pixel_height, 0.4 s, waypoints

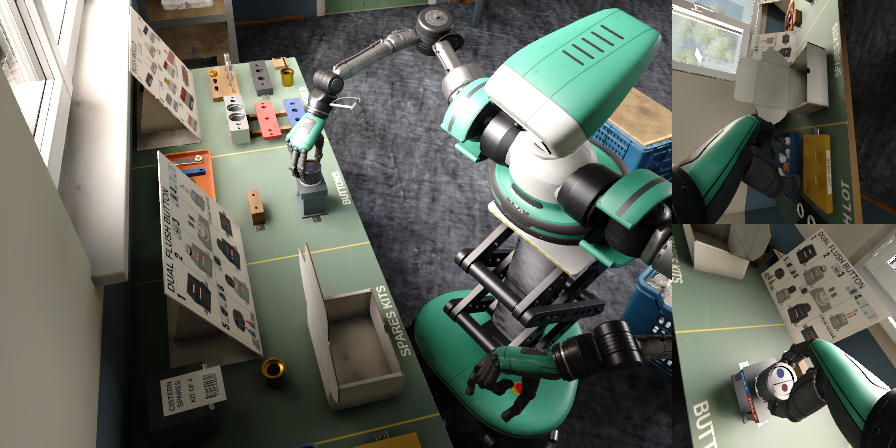R -64 920 1141, 0 100 1, -59 1 -81, 50, tips 15 14 124, 24 79 126, 7 78 125, -10 40 61, -21 40 55. L 259 869 466, -43 81 -40, 79 13 -60, 34, tips 15 -13 125, 15 -81 126, 6 -43 74, -10 -40 66, -21 -39 60. Base. Camera 1047, 0 70 71, 100 0 0

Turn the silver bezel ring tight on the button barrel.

R308167129499574501485t502519497i499489499m500490498r500501496l500501497 L489400178500500500501t500500500i500500500m500500500r500500499l500500500 B500500500
